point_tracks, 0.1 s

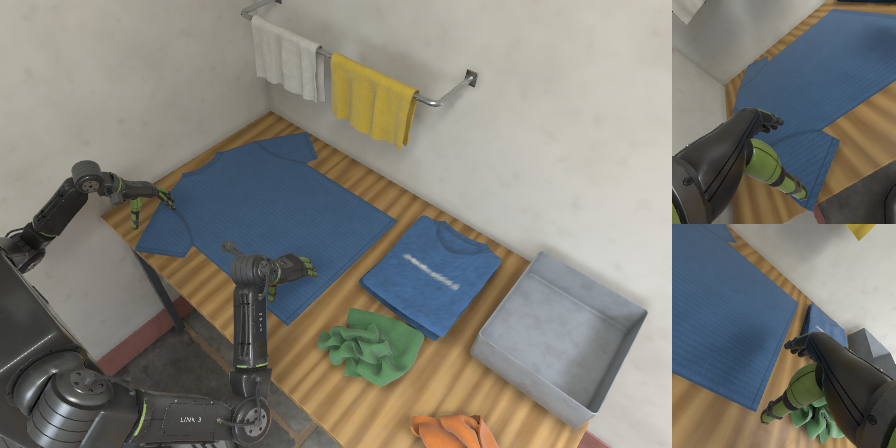R -122 151 1173, 1 63 78, 67 -58 47, 96, tips 15 -12 123, 21 106 124, 4 106 125, -13 107 122, -28 104 102. L -526 -24 1326, 5 72 70, -72 51 -47, 96, tips 15 12 123, 21 -106 124, 4 -106 125, -13 -107 122, -28 -104 102. Base. Camera 1924, 0 -65 -76
0: (282.8, 255.3, 1.080)
1: (270.7, 297.1, 1.146)
2: (303.1, 267.9, 1.200)
3: (0.015, -0.012, 0.123)
4: (0.021, 0.106, 0.124)
5: (0.004, 0.106, 0.125)
6: (-0.013, 0.107, 0.122)
7: (-0.028, 0.104, 0.102)
10: (138.6, 182.2, 1.242)
11: (134.4, 224.8, 1.298)
12: (170.9, 204.8, 1.353)
13: (0.015, 0.012, 0.123)
14: (0.021, -0.106, 0.124)
15: (0.004, -0.106, 0.125)
16: (-0.013, -0.107, 0.122)
17: (-0.028, -0.104, 0.102)
base: (0.000, 0.000, 0.000)

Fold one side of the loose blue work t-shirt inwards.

0: (282.9, 255.3, 1.080)
1: (270.7, 297.1, 1.146)
2: (303.2, 268.0, 1.200)
10: (131.9, 182.9, 1.244)
11: (128.4, 224.8, 1.304)
12: (164.0, 203.6, 1.359)
